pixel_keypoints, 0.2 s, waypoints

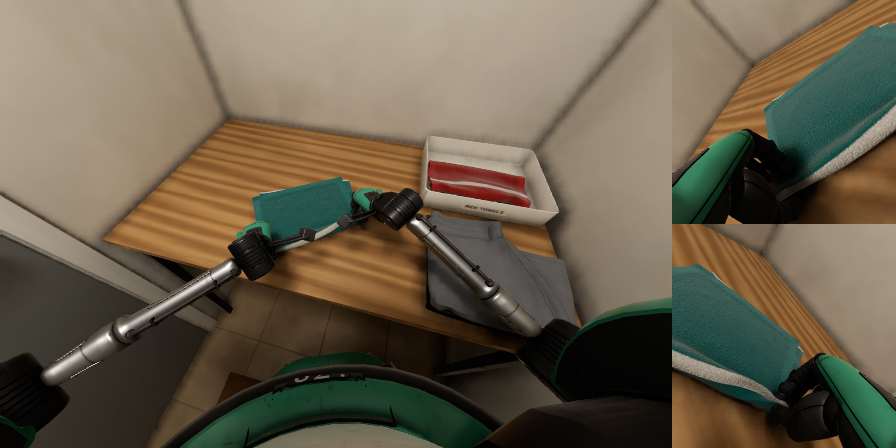R 64 -16 628, -5 49 87, -31 -84 45, 0, tips 18 43 123, 21 60 127, 4 56 126, -12 50 122, -27 51 109. L -173 66 589, -4 52 85, 39 80 -47, 29, tips 15 -25 124, 21 -69 125, 4 -69 125, -13 -70 121, -28 -72 109. Base. Head -7 49. Camera 529, -1 -60 -80

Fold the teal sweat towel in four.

R529451500523494500521486500t503535479i498473488m501487494r500500500 L423502506437550502432523508t500500500i500500500m500500500r500500500l500500500
